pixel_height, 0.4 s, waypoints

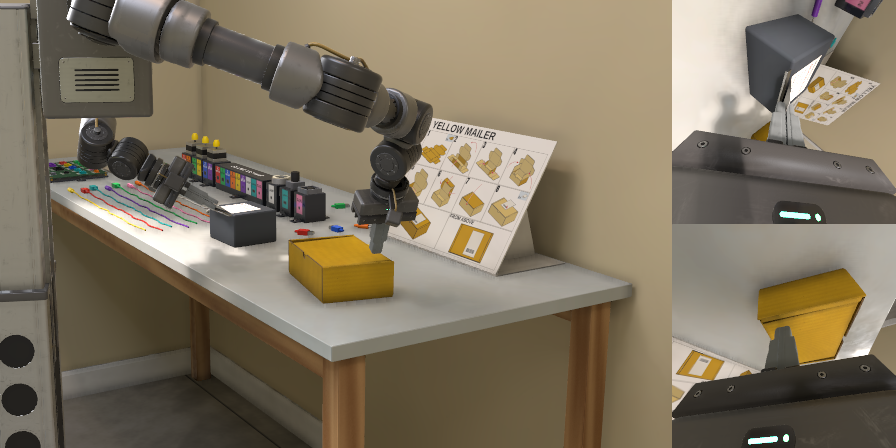R 78 494 1909, -14 90 42, -94 1 -33, 0. L -276 502 2307, 87 49 4, 45 -83 32, 0. Base. Camera 595, 0 23 97, 100 -1 0

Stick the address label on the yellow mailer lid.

R375245101 L215172161500501500501 B500500500
